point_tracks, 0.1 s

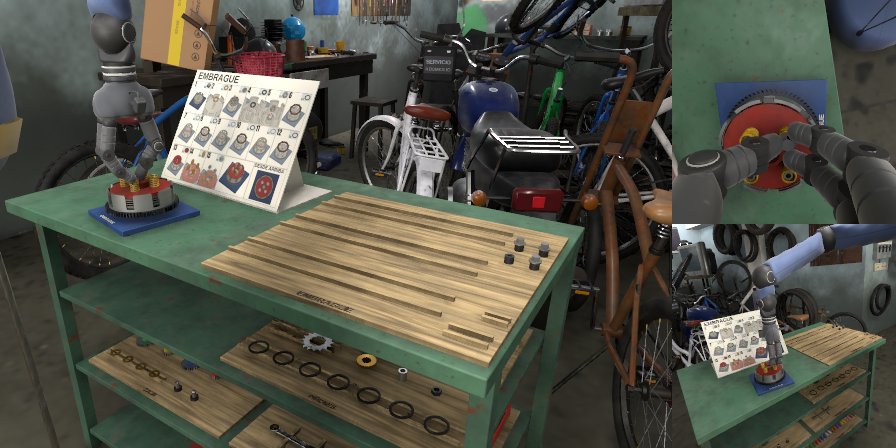R -407 -107 1061, 0 93 38, -78 24 -59, 1, tips 0 -13 176, 15 13 177, -15 10 177. Base. Camera 403, 0 -93 -37
0: (124.1, 110.1, 1.016)
1: (138.1, 169.1, 1.067)
2: (127.5, 171.0, 1.055)
3: (0.000, -0.013, 0.176)
4: (0.015, 0.013, 0.177)
5: (-0.015, 0.010, 0.177)
base: (0.000, 0.000, 0.000)

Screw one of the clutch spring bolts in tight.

0: (123.8, 111.9, 1.015)
1: (137.8, 170.9, 1.066)
2: (127.9, 172.7, 1.054)
3: (0.000, -0.009, 0.175)
4: (0.015, 0.012, 0.177)
5: (-0.015, 0.008, 0.177)
